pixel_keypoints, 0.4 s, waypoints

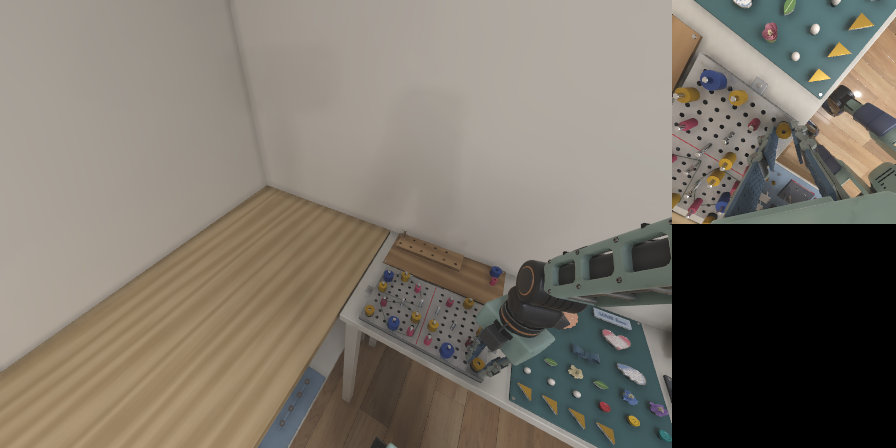R 315 300 569, 0 75 66, 37 62 -70, 24. Base. Camera 646, 0 -75 -66

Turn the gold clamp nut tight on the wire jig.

R667665502643696487642709518 B500500500
